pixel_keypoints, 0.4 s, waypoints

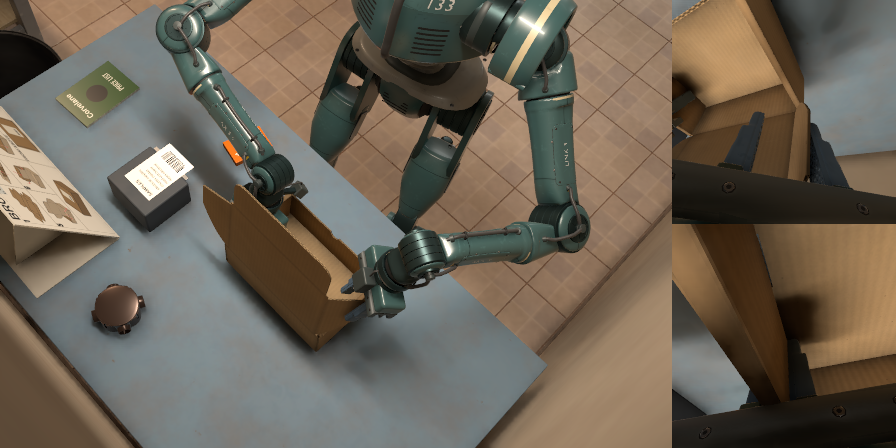R -176 35 1463, -30 59 75, 70 67 -25, 9. L 26 137 1269, -51 44 74, 14 89 -43, 40. Base. Camera 1359, 9 -44 -89

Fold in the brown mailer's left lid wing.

R425476509408523508415535509 L527514546500601522479569512 B500500500
